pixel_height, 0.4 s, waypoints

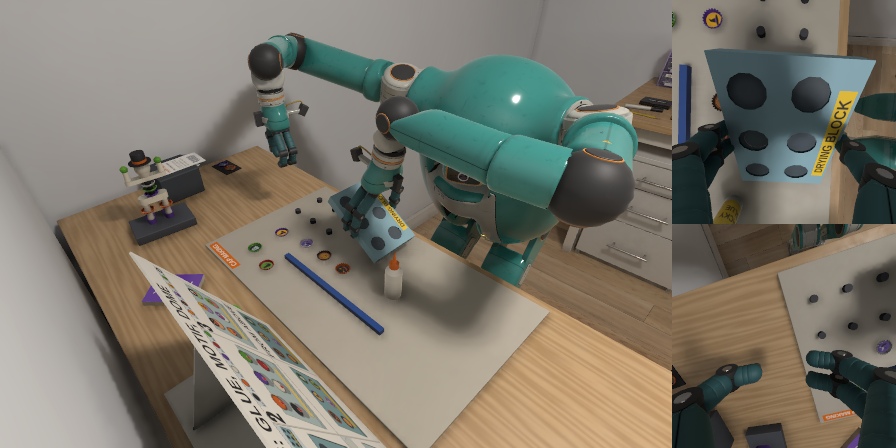R -158 439 875, 1 100 0, 46 0 -89, 41, tips 0 -30 129, 12 29 131, -12 29 131. L 52 475 674, -16 97 19, 76 0 65, 106, tips 0 62 146, 12 -61 147, -12 -61 147. Base. Camera 557, -3 59 81, 100 5 0

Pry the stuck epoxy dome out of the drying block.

R281160118500500500501t500500500i500500500m500500500 L368203105542500536485t500471501i500524501m500524501
